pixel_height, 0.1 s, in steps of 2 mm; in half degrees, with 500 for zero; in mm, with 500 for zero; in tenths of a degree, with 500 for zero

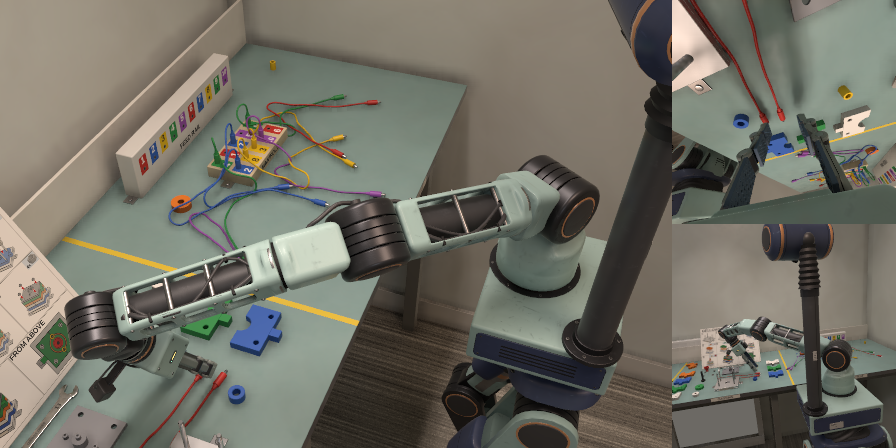R -233 943 707, 23 86 46, -89 0 46, 48. Base. Camera 1928, 0 68 74, 100 0 0

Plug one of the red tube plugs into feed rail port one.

R190361491
